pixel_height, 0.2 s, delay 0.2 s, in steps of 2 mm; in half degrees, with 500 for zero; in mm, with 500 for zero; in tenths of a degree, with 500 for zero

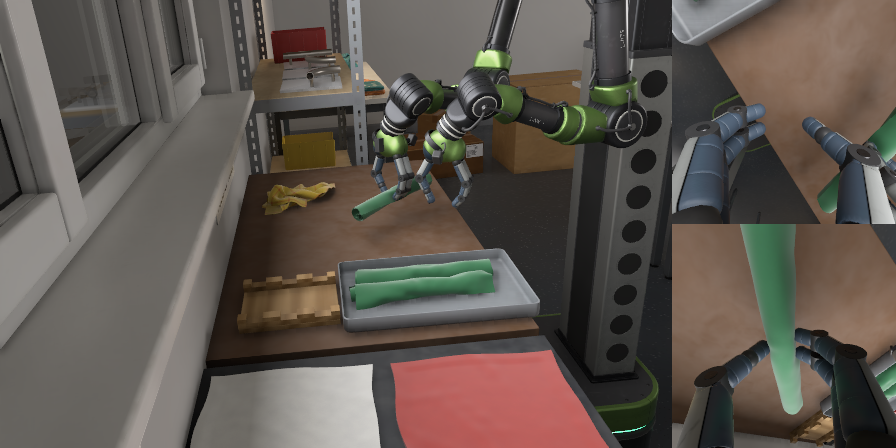R 101 487 1325, 1 99 -14, 70 -11 -71, 25, tips 0 -24 146, 12 18 148, -12 19 148. L 204 468 1211, -1 100 -1, -90 0 44, 40, tips 0 29 145, 12 -28 146, -12 -28 147. Base. Camera 1370, -3 39 92, 100 7 0

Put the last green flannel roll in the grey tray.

R392190441500500500485t500518494i500486495m500484495 L443197451500500500501t500500499i500500500m500500500 B500517500
